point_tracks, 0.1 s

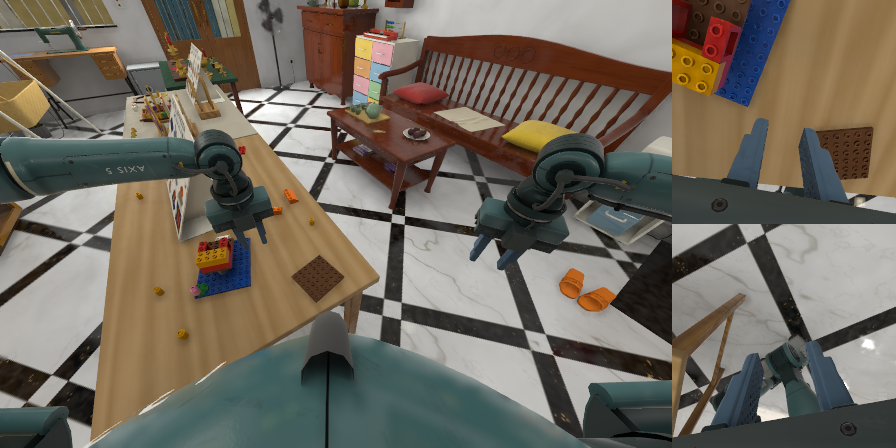R 299 67 439, 0 70 72, 91 30 -30, 39. L -182 37 499, 1 69 72, 90 -32 30, 29. Base. Head -1 46. Camera 508, 0 -69 -72
0: (524.5, 212.6, 0.353)
1: (471.3, 252.3, 0.447)
2: (504.5, 262.7, 0.430)
10: (235.7, 197.9, 0.413)
11: (264.1, 235.9, 0.506)
12: (242.1, 243.4, 0.492)
base: (0.000, 0.000, 0.000)
head: (-0.026, 0.804)

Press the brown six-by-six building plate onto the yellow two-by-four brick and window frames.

0: (524.6, 212.6, 0.353)
1: (471.3, 252.2, 0.447)
2: (504.4, 262.7, 0.430)
10: (264.8, 209.0, 0.415)
11: (294.3, 240.6, 0.517)
12: (259.3, 257.0, 0.486)
